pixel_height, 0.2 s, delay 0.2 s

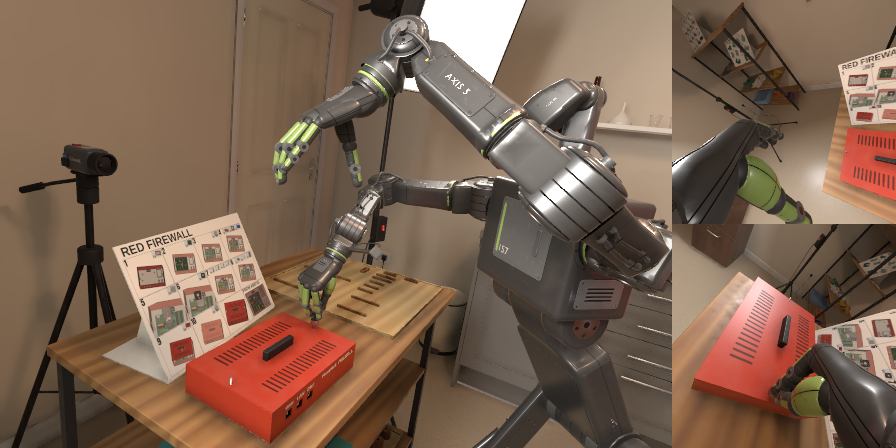R 4 461 907, 0 100 2, -69 1 -72, 0, tips 13 41 125, 23 47 125, 6 50 125, -10 41 63, -21 39 57. L -14 90 617, 0 100 0, 97 0 23, 96, tips 15 12 123, 21 -106 124, 4 -106 125, -13 -107 122, -28 -104 102. Base. Camera 568, 3 25 97, 99 -11 0

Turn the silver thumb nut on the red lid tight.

R315312108499445500500t502506498i500501500m500498499r500500500l501500500 L319176478 B500500500
